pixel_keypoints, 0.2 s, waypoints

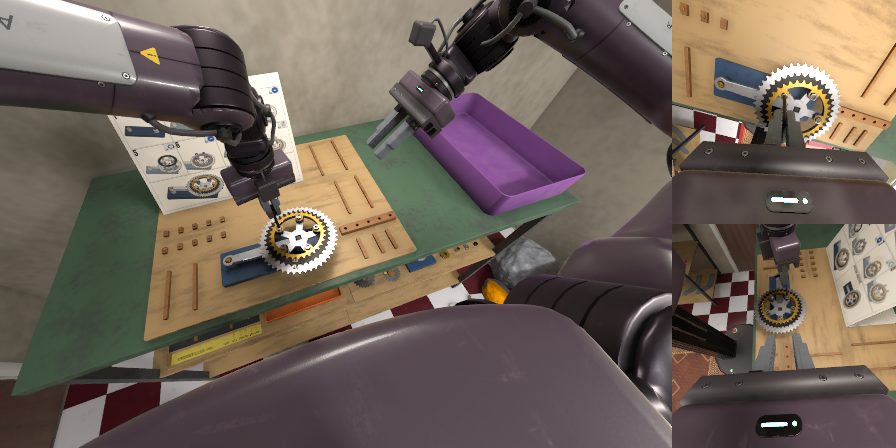R 78 -146 421, -67 59 45, -33 -78 53, 24. L -133 -29 472, 0 57 82, 85 -44 30, 5. Base. Camera 1388, 0 -56 -83

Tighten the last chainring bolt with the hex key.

R594300497546394499536373499 L418413501440478496431480505 B500500500
